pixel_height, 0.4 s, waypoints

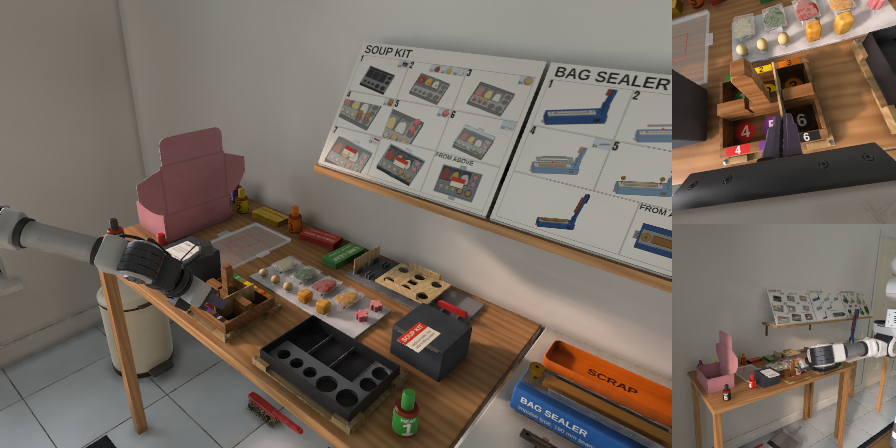R -235 607 830, 45 74 50, 75 -1 -66, 2. Base. Camera 660, 1 44 90, 100 -3 0

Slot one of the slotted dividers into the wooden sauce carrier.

R218301054500499500511
